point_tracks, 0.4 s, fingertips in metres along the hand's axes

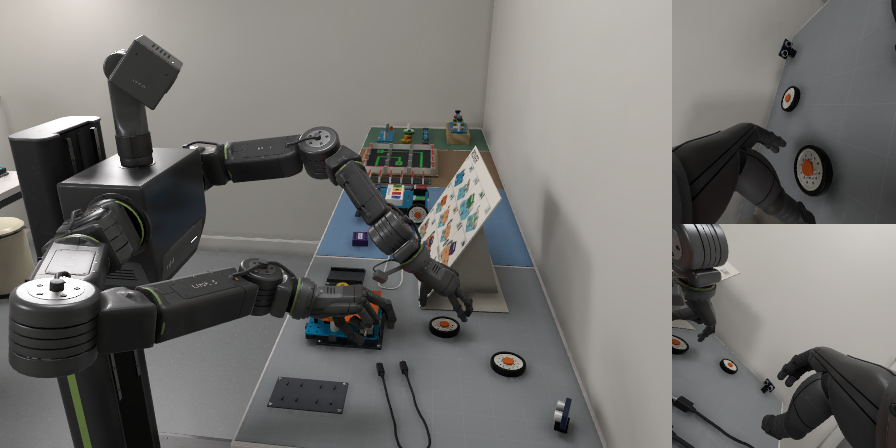R 60 170 894, 59 75 31, 81 -54 -22, 44, tips 13 11 104, 20 68 106, 5 68 105, -8 34 55, -18 33 50. L 221 174 1137, 23 74 63, -83 -19 53, 80, tips 12 7 104, 20 -86 105, 5 -86 105, -8 -34 55, -18 -33 50. Base. Camera 645, -1 -92 -38
0: (328.4, 274.8, 0.857)
1: (356.0, 338.3, 0.901)
2: (389.0, 318.2, 0.887)
3 thumb: (0.013, 0.011, 0.104)
4 index: (0.020, 0.068, 0.106)
5 middle: (0.005, 0.068, 0.105)
6 ring: (-0.008, 0.034, 0.055)
7 little: (-0.018, 0.033, 0.050)
10: (436.1, 267.1, 1.062)
11: (420.5, 301.2, 1.164)
12: (466.2, 314.4, 1.111)
13 thumb: (0.012, 0.007, 0.104)
14 index: (0.020, -0.086, 0.105)
15 middle: (0.005, -0.086, 0.105)
16 ring: (-0.008, -0.034, 0.055)
17 little: (-0.018, -0.033, 0.050)
base: (0.000, 0.000, 0.000)

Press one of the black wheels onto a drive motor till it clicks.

0: (328.4, 275.5, 0.857)
1: (356.1, 338.9, 0.901)
2: (389.0, 318.8, 0.887)
10: (437.3, 284.5, 1.067)
11: (421.8, 316.7, 1.170)
12: (467.4, 330.3, 1.117)
14 index: (0.020, -0.085, 0.105)
16 ring: (-0.008, -0.034, 0.056)
17 little: (-0.018, -0.033, 0.049)
